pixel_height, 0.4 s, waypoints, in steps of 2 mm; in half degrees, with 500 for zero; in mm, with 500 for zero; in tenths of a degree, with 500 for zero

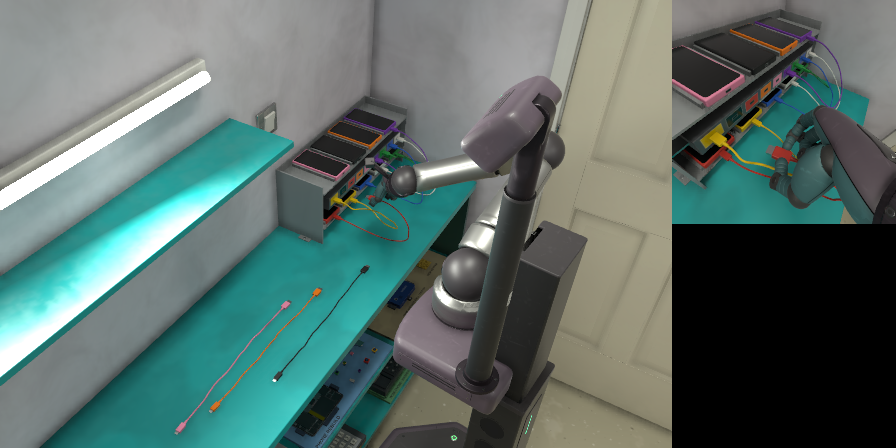R 121 1198 1542, -46 88 15, 32 1 95, 4, tips 19 33 106, 18 60 108, 7 45 63, -10 43 56, -22 42 50. Base. Camera 2165, 1 64 77, 100 -1 0

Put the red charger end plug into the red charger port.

R369190469501523499496t500508496i502491495m500500500r500500500l500500500 B500500500
